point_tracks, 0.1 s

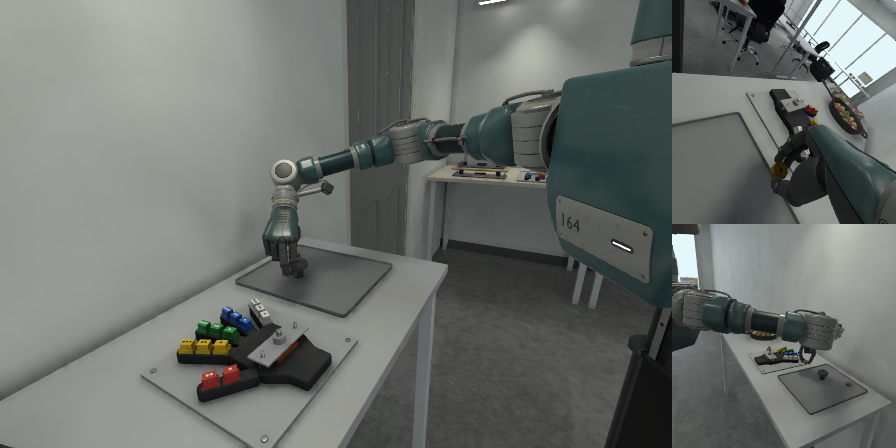R -103 101 757, 3 96 28, -1 28 -96, 17, tips 15 30 125, 24 62 125, 7 63 125, -10 40 61, -21 39 55. Base. Camera 407, -3 -95 -31
0: (286.8, 216.7, 0.724)
1: (291.6, 263.6, 0.775)
2: (289.2, 270.1, 0.739)
3: (0.015, 0.030, 0.125)
4: (0.024, 0.062, 0.125)
5: (0.007, 0.063, 0.125)
6: (-0.010, 0.040, 0.061)
7: (-0.021, 0.039, 0.055)
base: (0.000, 0.000, 0.000)

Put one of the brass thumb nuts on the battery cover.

0: (282.2, 212.9, 0.689)
1: (286.3, 263.7, 0.732)
2: (287.8, 267.5, 0.712)
3: (0.017, 0.048, 0.119)
4: (0.023, 0.053, 0.122)
5: (0.006, 0.055, 0.122)
6: (-0.010, 0.040, 0.058)
7: (-0.021, 0.039, 0.053)
